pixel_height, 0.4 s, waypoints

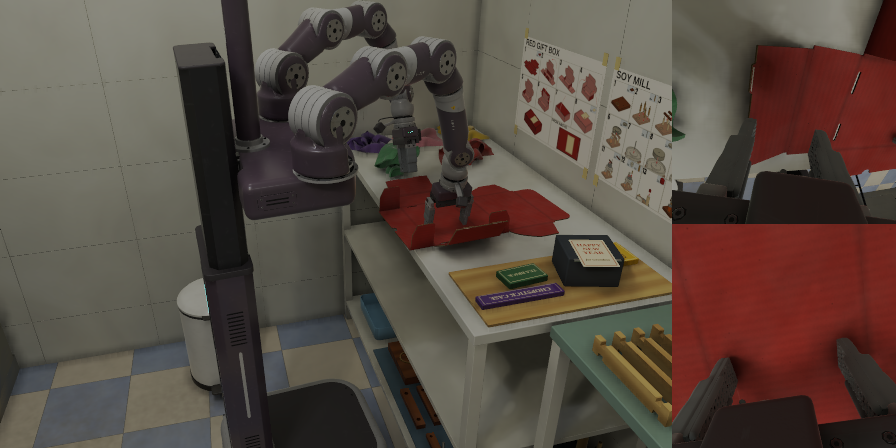R 273 751 1411, -6 98 20, 96 0 28, 94. L 198 697 1664, 9 94 -34, 27 -35 -90, 50. Base. Camera 768, -2 47 88, 100 3 0

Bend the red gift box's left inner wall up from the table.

R444223010500500500500 L406170057499500499500
